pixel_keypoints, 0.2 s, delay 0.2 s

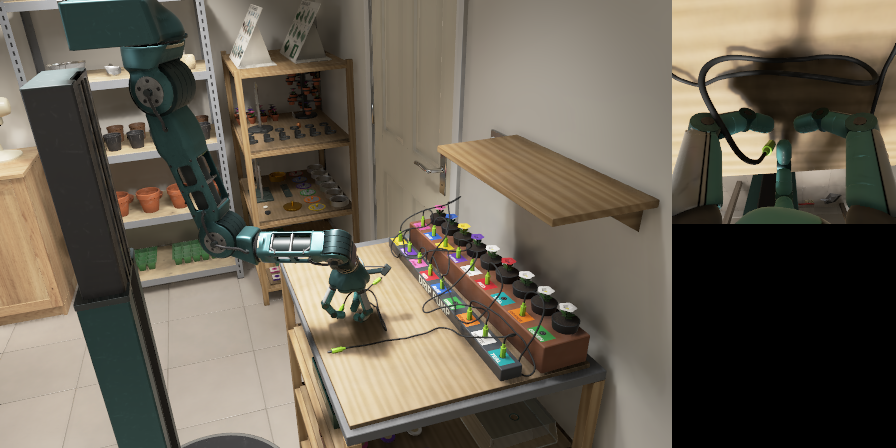R 38 229 1345, 6 90 43, -34 42 -84, 26, tips 0 -21 137, 18 11 137, -19 11 137. Base. Camera 808, -5 -90 -43

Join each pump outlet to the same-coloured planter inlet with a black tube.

R513559480518614483511632478t500499500i501500500m500500500
